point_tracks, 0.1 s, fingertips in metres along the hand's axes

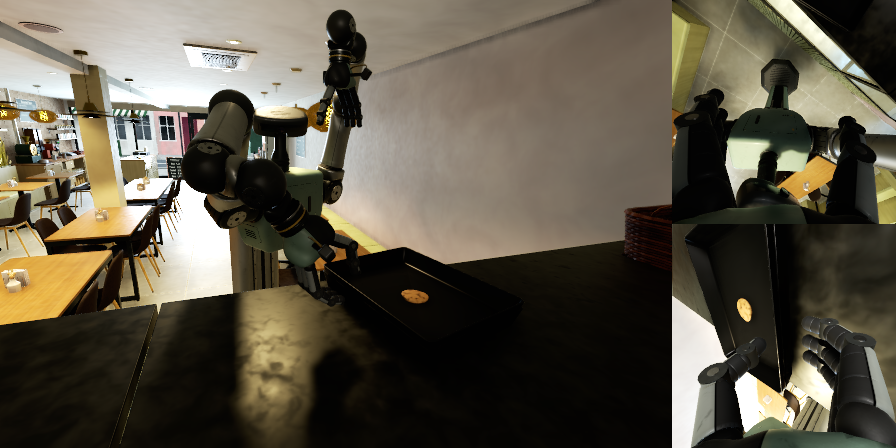R 12 104 586, 53 70 47, -68 69 -25, 41, tips 0 -30 145, 23 29 146, 0 29 146, -23 30 146. L 5 -292 899, -3 96 28, -62 20 -76, 126, tips 0 76 145, 23 -74 147, 0 -74 147, -23 -74 147. Camera 362, 3 -96 -28
0: (303.8, 235.1, 0.530)
1: (352.7, 267.8, 0.594)
2: (330.1, 292.0, 0.578)
3 thumb: (0.000, -0.030, 0.145)
4 index: (0.023, 0.029, 0.146)
5 middle: (0.000, 0.029, 0.146)
6 ring: (-0.023, 0.030, 0.146)
10: (338.4, 73.4, 0.865)
11: (320.0, 118.5, 0.843)
12: (351.9, 120.8, 0.954)
13 thumb: (0.000, 0.076, 0.145)
14 index: (0.023, -0.074, 0.147)
15 middle: (0.000, -0.074, 0.147)
16 ring: (-0.023, -0.074, 0.147)

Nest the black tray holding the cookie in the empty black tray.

0: (292.0, 232.9, 0.517)
1: (344.4, 264.7, 0.582)
2: (321.4, 290.2, 0.567)
3 thumb: (0.000, -0.030, 0.146)
5 middle: (0.000, 0.028, 0.147)
10: (338.6, 73.5, 0.865)
11: (320.1, 118.6, 0.843)
12: (352.1, 120.9, 0.954)
